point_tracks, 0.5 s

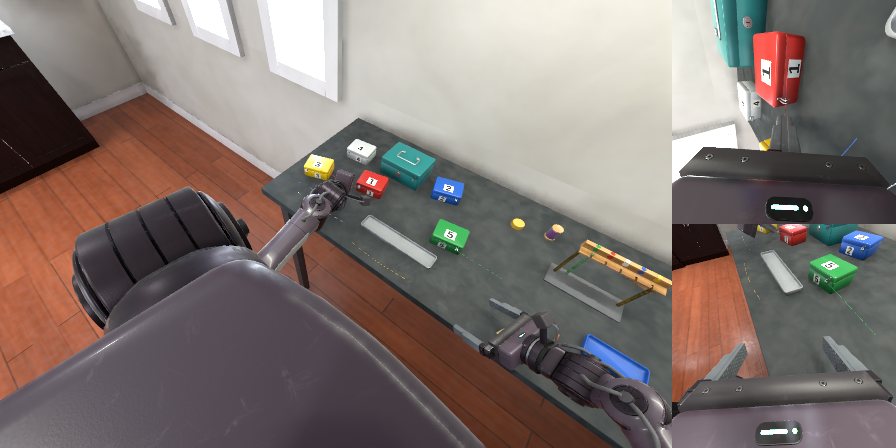R 333 219 670, -43 -23 88, 85 -42 31, 110. L 42 -128 935, 29 -28 92, -28 89 36, 0. Camera 1573, 0 -60 -80
0: (528.6, 347.1, 0.565)
1: (456.6, 330.9, 0.650)
2: (495.4, 302.2, 0.690)
10: (337.5, 190.2, 0.825)
11: (346.9, 186.8, 0.939)
12: (348.8, 181.1, 0.931)

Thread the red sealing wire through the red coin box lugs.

10: (341.2, 191.3, 0.823)
11: (349.7, 190.0, 0.939)
12: (352.6, 179.9, 0.927)
